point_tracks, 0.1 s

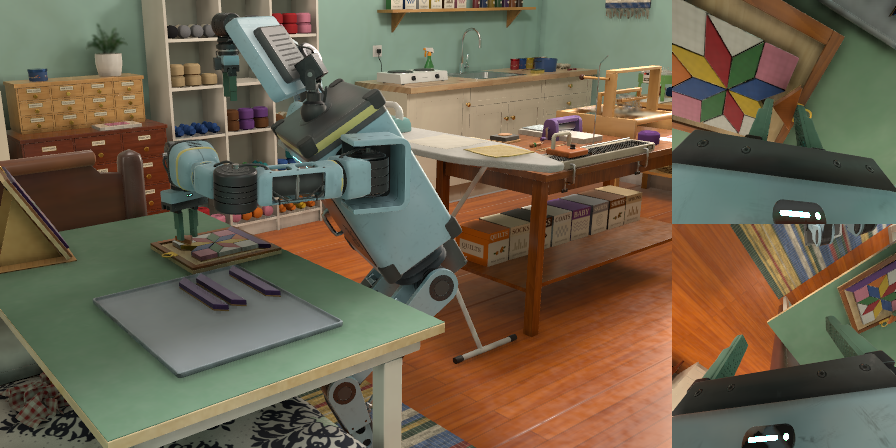R -324 -397 2277, 1 96 28, 29 27 -92, 110. L -384 25 1916, 2 96 28, -69 21 -69, 30. Base. Camera 1455, -1 -96 -28
0: (227.2, 53.8, 2.243)
1: (226.0, 91.6, 2.337)
2: (232.8, 96.1, 2.217)
10: (182.7, 187.5, 1.882)
11: (178.1, 234.9, 1.898)
12: (194.2, 230.6, 1.933)
base: (0.000, 0.000, 0.000)

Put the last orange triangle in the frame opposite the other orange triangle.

0: (227.2, 53.8, 2.243)
1: (226.0, 91.6, 2.337)
2: (232.7, 96.2, 2.217)
10: (184.3, 189.5, 1.907)
11: (179.4, 235.9, 1.928)
12: (196.0, 232.3, 1.956)
